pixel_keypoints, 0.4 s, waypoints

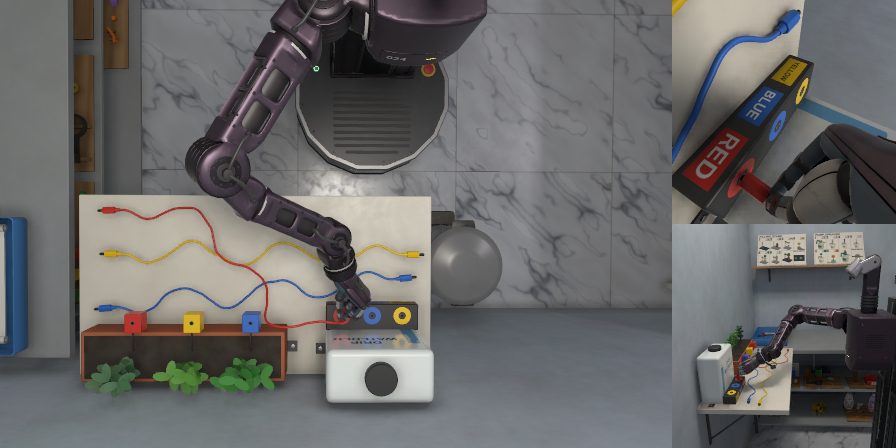R 16 192 1134, -37 81 46, 93 33 15, 0, tips 13 34 103, 14 43 104, 6 37 57, -8 35 51, -18 33 46. Base. Camera 1207, 2 2 -100

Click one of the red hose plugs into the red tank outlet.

R526570513498630515510635516t500505498i500496499m500500499r500500500l500500499 B499500500
